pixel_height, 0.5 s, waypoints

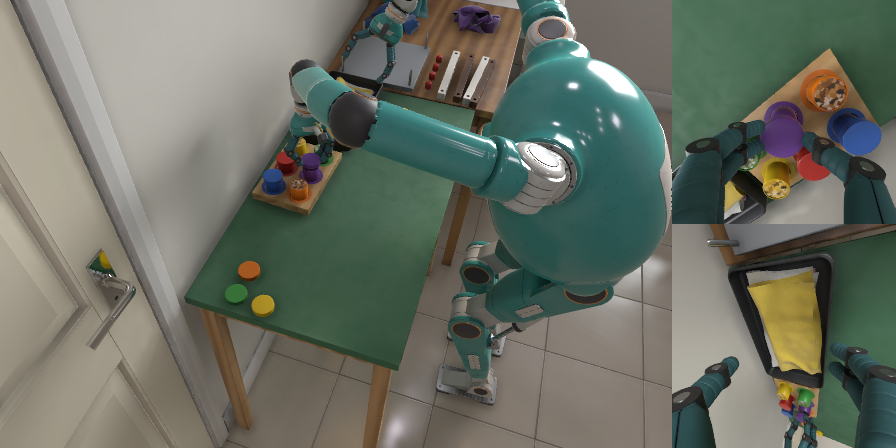R 88 872 1325, -48 86 -17, 82 38 -43, 100, tips 0 -59 146, 12 58 147, -12 57 147. L -54 924 1003, 1 100 0, -90 1 -43, 38, tips 0 28 145, 12 -28 146, -12 -28 146. Base. Camera 1009, 1 76 65, 100 -1 0

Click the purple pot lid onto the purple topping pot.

R364064137500500500501t500500500i500500500m500500500 L309160075501500499485t500467486i500528490m500527491 B500500500
